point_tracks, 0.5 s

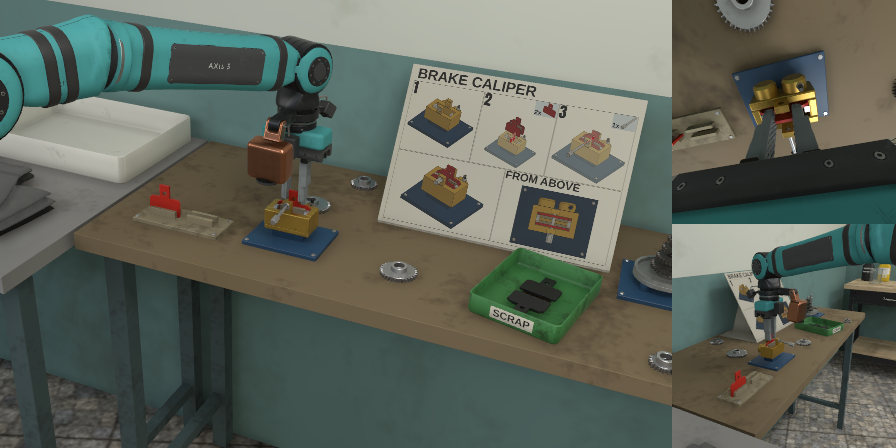R -72 -55 1417, -6 90 43, 93 21 -31, 20. Camera 699, 5 -89 -46
0: (296.5, 125.3, 1.366)
1: (283.0, 188.9, 1.424)
2: (304.1, 193.5, 1.411)

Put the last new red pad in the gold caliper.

0: (291.3, 110.7, 1.358)
1: (272.4, 175.7, 1.413)
2: (305.2, 180.6, 1.401)
